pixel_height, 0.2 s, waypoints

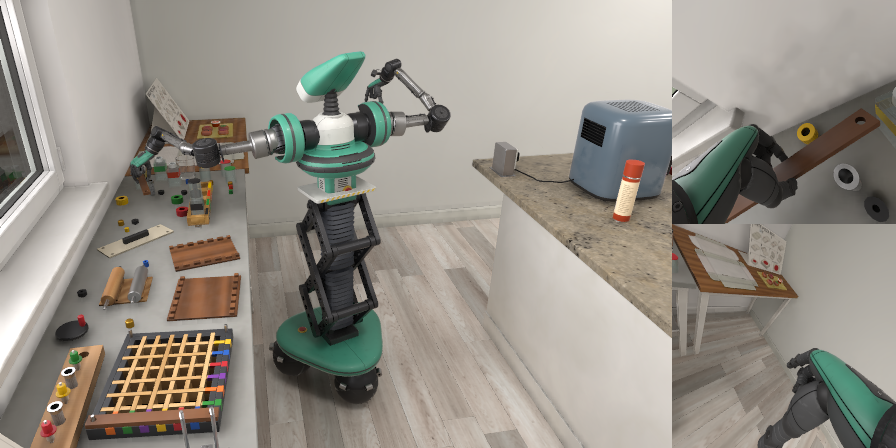R 182 630 2588, -1 100 0, -62 -1 78, 72, tips 15 -12 123, 15 105 124, 7 44 75, -10 40 66, -21 39 60. L -845 852 2155, 0 100 0, 91 0 42, 13, tips 15 -27 124, 15 -67 126, 6 -45 63, -10 -42 56, -22 -42 51. Base. Camera 962, 0 44 90, 100 1 0

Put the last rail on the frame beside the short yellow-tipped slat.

R373103331500500500501t500500500i500500501m500500500r500500500l500499501 L143168164500501500487t501487497i502511497m500500500r500500500l501501501 B500500500
